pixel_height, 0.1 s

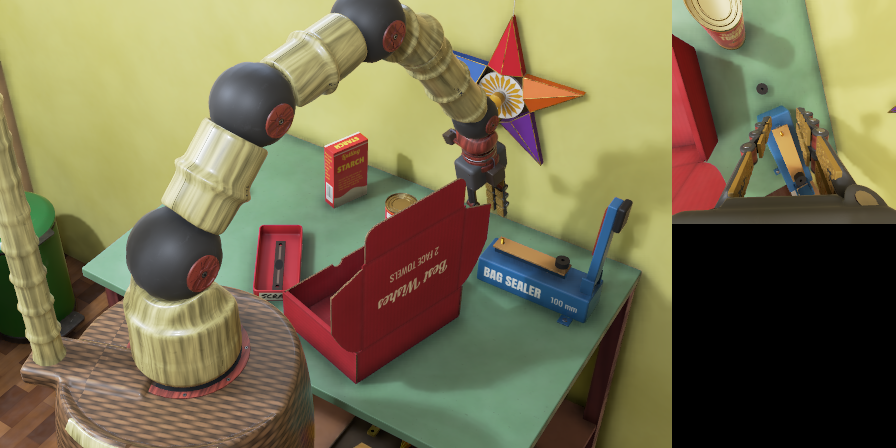R 292 1280 1556, 19 96 20, 74 -27 61, 40. Base. Camera 1425, 0 64 77, 100 1 0

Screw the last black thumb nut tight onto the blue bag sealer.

R472216120493482502500 B500500500
